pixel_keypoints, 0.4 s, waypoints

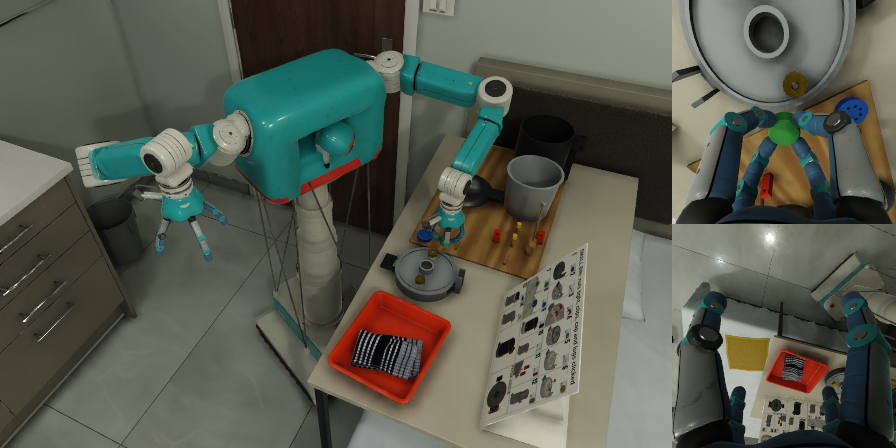R -299 25 1123, 3 72 70, 81 -43 40, 126, tips 0 -73 123, 72 0 123, 0 72 123, -72 0 123. L 320 44 1571, 3 72 70, -98 -11 16, 26, tips 0 20 123, 19 0 123, 0 -20 123, -20 0 123. Base. Camera 1239, -3 -72 -70

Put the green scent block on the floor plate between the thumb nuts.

R343451500i500500500r500500500 L595504477585547478596549479t500493497i491500497m501511496r512500495 B500500500
